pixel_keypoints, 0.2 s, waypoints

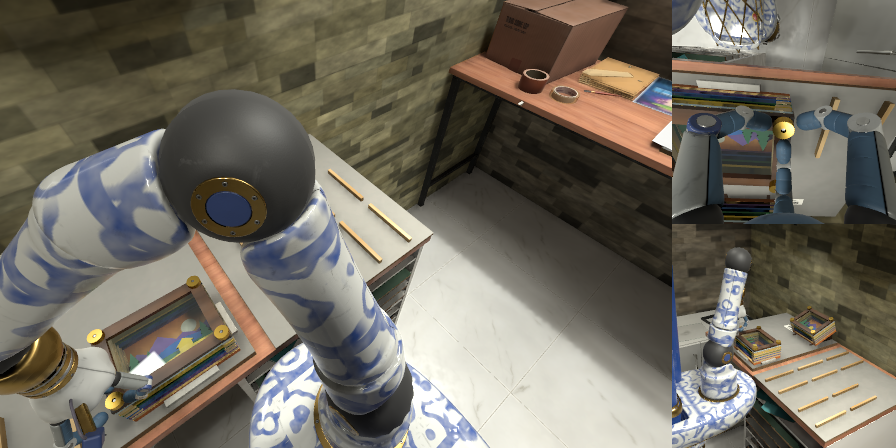R -338 272 504, -1 65 76, -97 17 -16, 31, tips 0 -23 132, 21 12 133, -20 12 133. Base. Camera 663, 0 -64 -77

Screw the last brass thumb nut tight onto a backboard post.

R232728502299743517261782486t500500500i500500500m500500500
